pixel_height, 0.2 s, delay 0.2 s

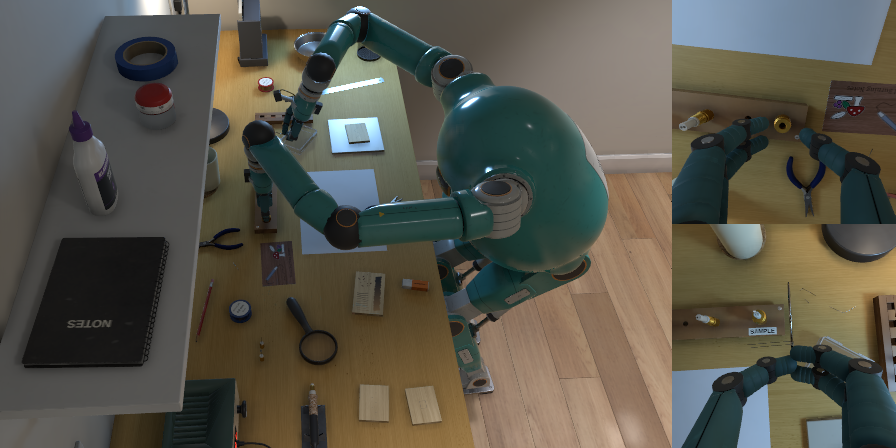R -112 1198 1431, -37 93 -2, -6 0 100, 0, tips 0 4 134, 12 14 135, -12 14 135. L -160 1236 1200, 0 100 1, 12 1 -99, 33, tips 0 26 145, 12 -24 147, -12 -25 146. Base. Camera 1294, 1 73 68, 100 -1 0

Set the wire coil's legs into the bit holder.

R287136096t500517486i500485491m500485491 L264211049500500501499t500500500i500501500m500500500 B500500500
